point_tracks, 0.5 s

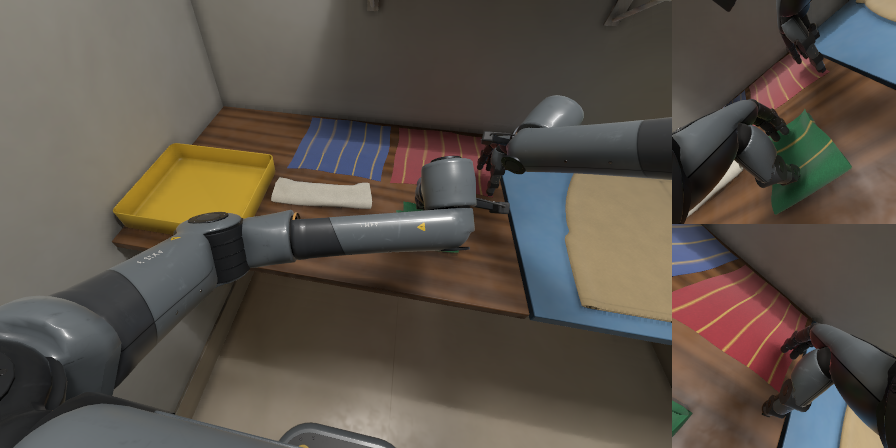R 367 -115 728, -2 69 73, 20 -71 68, 80, tips 17 -2 124, 28 94 125, 6 95 125, -13 40 67. L 208 -14 655, 3 63 77, -19 76 -62, 49, tips 17 -14 123, 27 -80 124, 6 -80 124, -13 -40 66. Base. Head 11 50. Camera 547, 0 -64 -77
0: (508.7, 130.2, 0.641)
1: (490.2, 188.6, 0.694)
2: (484.4, 163.7, 0.762)
3: (0.017, -0.002, 0.124)
4: (0.028, 0.094, 0.125)
5: (0.006, 0.095, 0.125)
6: (-0.013, 0.040, 0.067)
10: (444.3, 174.7, 0.562)
11: (430.8, 229.0, 0.633)
12: (430.7, 205.0, 0.676)
13: (0.017, -0.014, 0.123)
14: (0.027, -0.080, 0.124)
15: (0.006, -0.080, 0.124)
16: (-0.013, -0.040, 0.066)
base: (0.000, 0.000, 0.000)
head: (0.199, 0.881)

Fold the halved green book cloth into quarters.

0: (508.8, 130.7, 0.643)
1: (490.2, 188.7, 0.697)
2: (484.5, 163.7, 0.763)
3: (0.017, -0.001, 0.124)
4: (0.028, 0.095, 0.125)
5: (0.006, 0.096, 0.125)
6: (-0.014, 0.040, 0.067)
10: (443.1, 179.9, 0.571)
11: (429.5, 232.8, 0.642)
12: (429.5, 208.7, 0.685)
14: (0.026, -0.080, 0.124)
16: (-0.013, -0.039, 0.066)
